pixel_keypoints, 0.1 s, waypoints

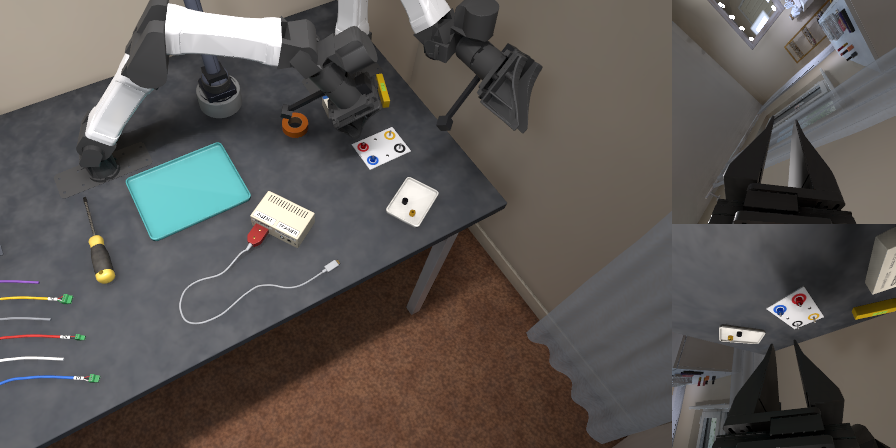R 36 -194 1084, 55 38 75, -8 -86 50, 26. L 314 -171 909, 44 71 -55, 74 5 67, 26. Camera 1730, 4 -49 -87

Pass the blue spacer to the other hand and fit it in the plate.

done
